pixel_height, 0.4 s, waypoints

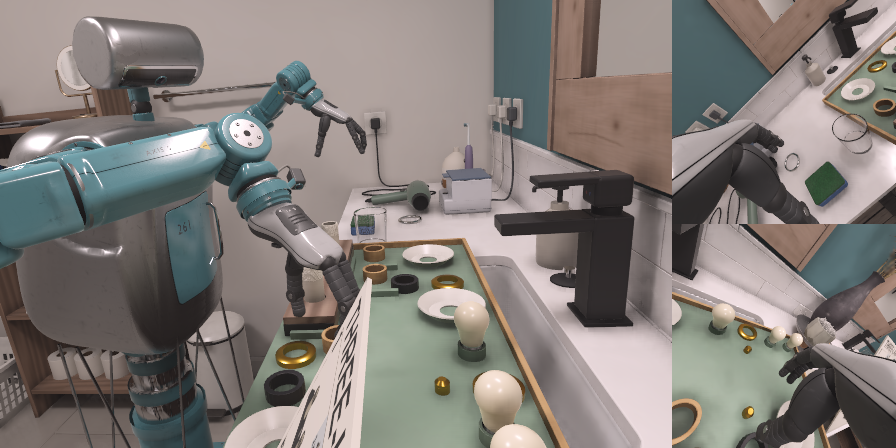R -41 247 469, 0 100 0, 69 0 -72, 68, tips 15 5 124, 24 88 126, 6 89 125. L -4 142 1178, 0 100 0, -99 0 11, 96, tips 15 12 123, 21 -106 124, 4 -106 125. Base. Camera 368, -3 28 96, 100 9 0

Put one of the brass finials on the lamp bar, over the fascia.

R325351073500500500468t500516500i500484500m500484500 L339150226
